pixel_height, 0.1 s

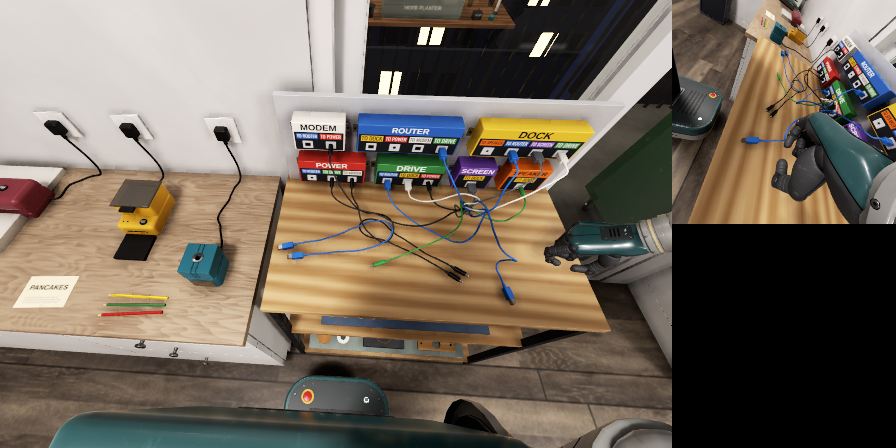R 479 543 237, -2 100 -5, -93 0 38, 9, tips 17 30 106, 18 65 108, 6 43 74, -10 40 66, -22 39 60. Base. Head 3 57. Camera 666, 0 84 54, 100 0 0

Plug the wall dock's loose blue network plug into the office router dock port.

R555281111490485503501t500500500i500500500m500500501r500500500l500500500 B500500500 E499500
